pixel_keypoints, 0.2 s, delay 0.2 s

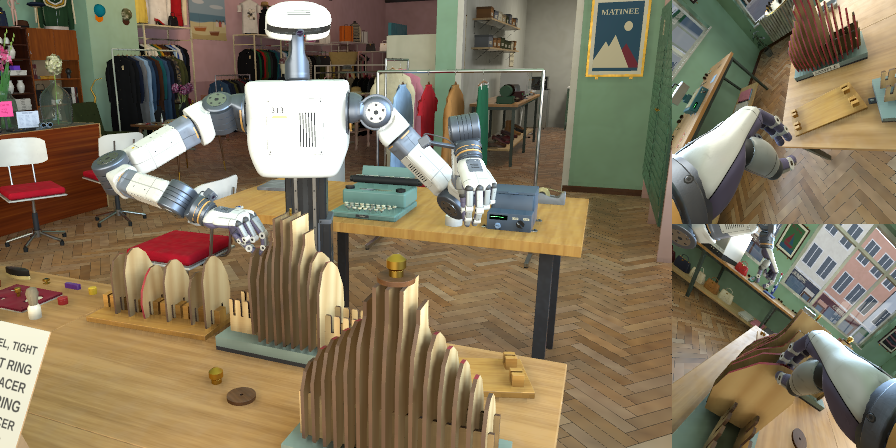R -178 62 1364, 49 86 11, 82 -42 -38, 2, tips 15 42 123, 21 61 126, 3 59 125, -10 40 67, -22 39 60. L 306 -13 1377, 1 97 26, -11 -25 96, 23, tips 15 -28 124, 23 -66 126, 6 -66 125, -10 -40 66, -21 -39 59. Base. Camera 637, -1 -97 -26

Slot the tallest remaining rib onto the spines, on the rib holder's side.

R395478502420548501425544503t499506498i500495498m500496498r500500500l500500499 L633414500627487502634495497t500501500i499500500m500500500r500500501l500500500 B500500500
